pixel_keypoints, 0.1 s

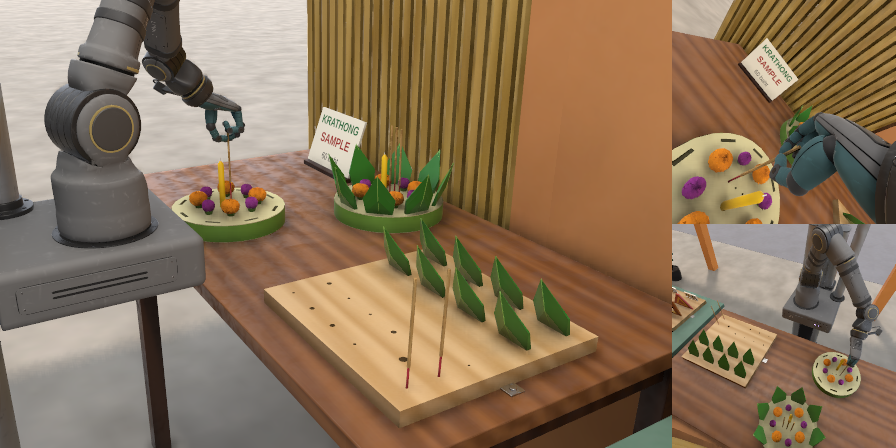R -216 -164 1438, 10 92 39, 82 -30 50, 0, tips 15 33 90, 16 46 92, 6 37 58. Base. Camera 507, 0 -93 -36

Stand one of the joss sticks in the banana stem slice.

R387297502391386504400383504t501502499i500498499m500500500 B500500500
